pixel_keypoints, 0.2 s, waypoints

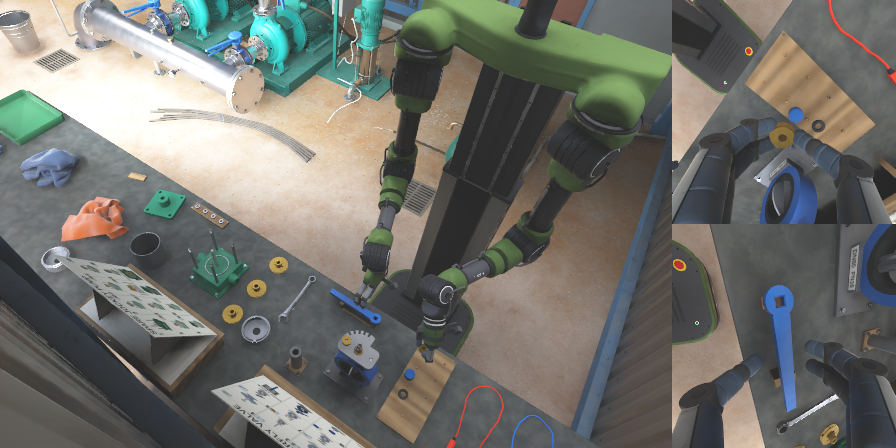R 99 255 1480, -26 82 52, -52 34 -79, 45, tips 0 -32 146, 12 31 146, -12 31 146. L 263 373 1305, -4 62 78, 1 79 -62, 16, tips 0 17 144, 12 -16 146, -12 -15 146. Base. Camera 2207, 3 -62 -79

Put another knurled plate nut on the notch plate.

R539570500533603503522618497t500500500i500501500m500500500 L590652446582685454581674447t500482493i500516494m500516493 B500500500
